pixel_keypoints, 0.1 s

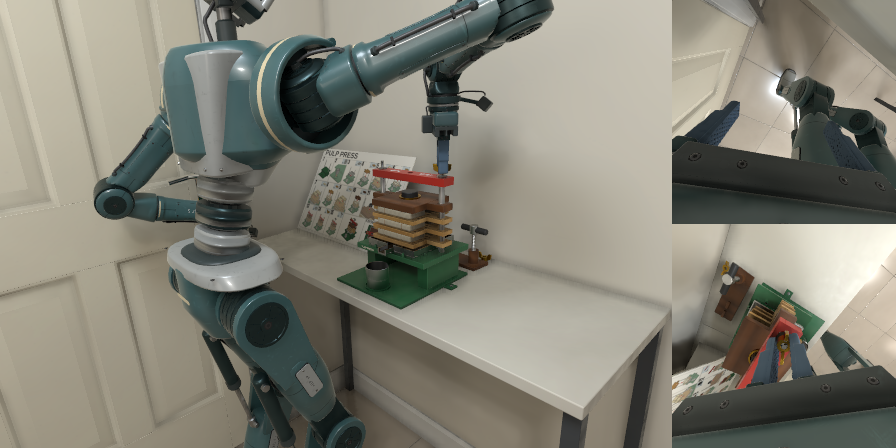R 236 -126 960, 6 95 30, -11 31 -95, 16. L -264 172 1253, 11 97 20, 82 3 -57, 110. Base. Camera 1239, -7 -95 -30

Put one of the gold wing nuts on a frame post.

R605331500606413491603415509 L402527500424591500393584500 B500500500
